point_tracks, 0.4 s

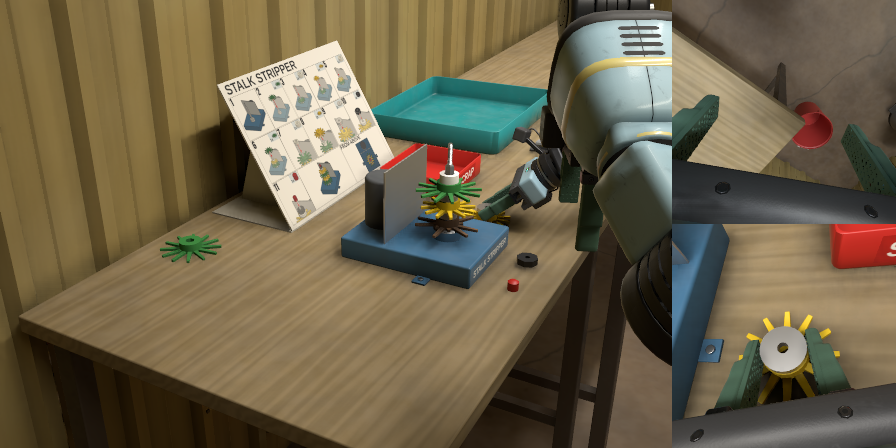R 289 -29 1474, -71 48 51, 32 -42 85, 38. L 254 -11 815, 2 91 42, -12 42 -90, 110. Base. Camera 629, -2 -91 -42
0: (540.5, 175.3, 1.413)
1: (484.7, 214.1, 1.450)
2: (489.4, 201.8, 1.499)
10: (589.8, 101.9, 0.764)
11: (587.0, 240.2, 0.757)
12: (567.6, 188.9, 0.874)
base: (0.000, 0.000, 0.000)

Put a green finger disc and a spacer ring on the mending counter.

0: (540.3, 174.6, 1.413)
1: (484.6, 215.4, 1.445)
2: (490.3, 200.7, 1.504)
10: (589.5, 101.6, 0.765)
11: (586.7, 239.9, 0.757)
12: (567.3, 188.7, 0.874)
